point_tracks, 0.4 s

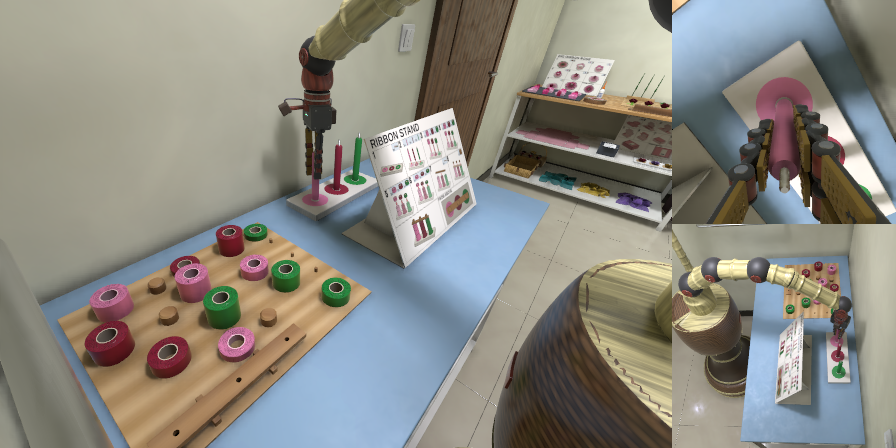R -55 -148 875, -5 83 55, -34 -54 77, 18. Base. Camera 1262, 5 -83 -55
0: (315.6, 125.2, 0.808)
1: (316.9, 171.9, 0.860)
2: (312.8, 166.2, 0.890)
base: (0.000, 0.000, 0.000)

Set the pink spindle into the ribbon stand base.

0: (315.1, 125.9, 0.810)
1: (308.6, 172.4, 0.859)
2: (319.9, 166.9, 0.893)
